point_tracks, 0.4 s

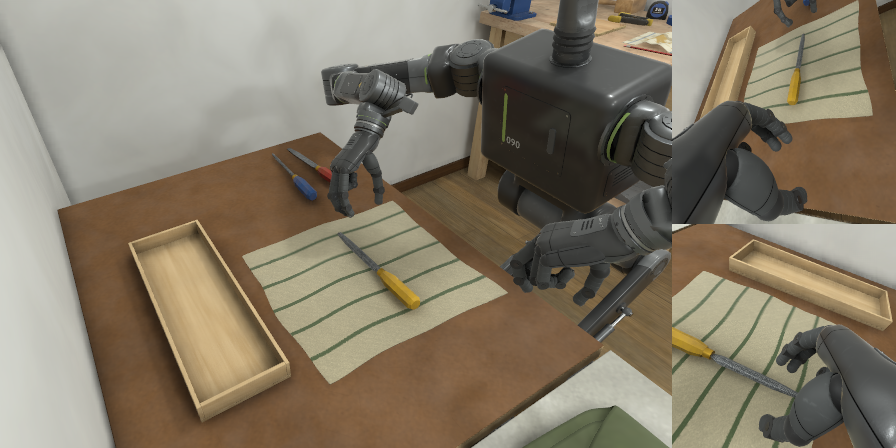R 52 -39 938, 22 93 29, -85 33 -41, 56, tips 15 11 124, 24 82 125, 7 82 126, -10 40 65, -21 39 59. L 297 86 650, 2 79 61, 86 29 -41, 50, tips 15 -14 124, 24 -79 125, 6 -79 126, -10 -40 66, -21 -39 60. Base. Camera 619, -3 -80 -60
0: (348.8, 143.0, 0.902)
1: (377.5, 197.0, 0.954)
2: (345.4, 209.2, 0.922)
3: (0.015, 0.011, 0.124)
4: (0.024, 0.082, 0.125)
5: (0.007, 0.082, 0.126)
6: (-0.010, 0.040, 0.065)
7: (-0.021, 0.039, 0.059)
10: (578.6, 215.6, 0.577)
11: (581.1, 295.7, 0.636)
12: (527.0, 278.0, 0.664)
13: (0.015, -0.014, 0.124)
14: (0.024, -0.079, 0.125)
15: (0.006, -0.079, 0.126)
16: (-0.010, -0.040, 0.066)
17: (-0.021, -0.039, 0.060)
base: (0.000, 0.000, 0.000)

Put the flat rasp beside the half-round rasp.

0: (332.2, 121.9, 0.978)
1: (360.2, 172.5, 1.030)
2: (330.4, 183.6, 0.997)
5: (0.007, 0.082, 0.125)
6: (-0.010, 0.040, 0.066)
7: (-0.021, 0.039, 0.060)
10: (578.4, 214.8, 0.578)
11: (581.3, 295.0, 0.636)
12: (526.9, 277.3, 0.665)
14: (0.024, -0.080, 0.125)
